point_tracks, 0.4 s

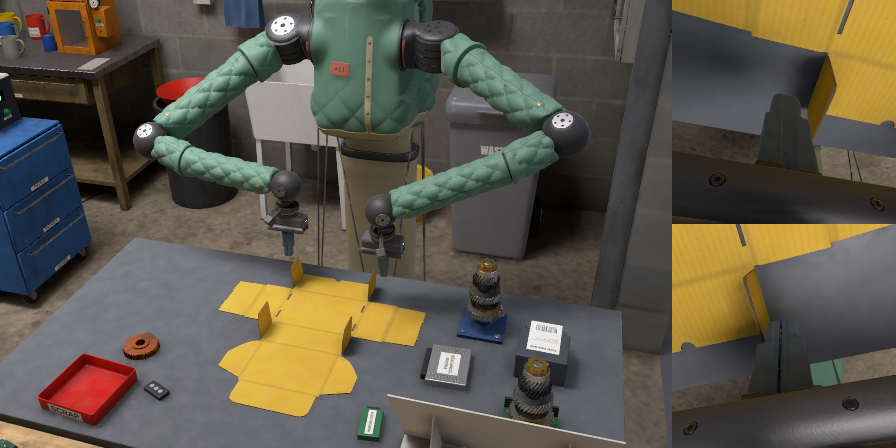R -140 81 2057, 1 91 42, -94 -13 30, 0. L 135 133 1945, 7 80 59, -94 -13 30, 0. Base. Camera 2032, -4 -86 -51
0: (286.4, 213.3, 2.006)
1: (291.0, 250.7, 2.054)
2: (284.8, 249.8, 2.060)
10: (381.6, 236.6, 1.874)
11: (379.7, 270.0, 1.948)
12: (386.5, 271.1, 1.942)
base: (0.000, 0.000, 0.000)

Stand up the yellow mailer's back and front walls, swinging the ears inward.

0: (289.0, 212.3, 2.015)
1: (297.6, 252.2, 2.046)
2: (280.1, 249.4, 2.063)
10: (375.3, 244.7, 1.843)
11: (368.4, 274.4, 1.931)
12: (387.9, 277.6, 1.914)
base: (0.000, 0.000, -0.002)
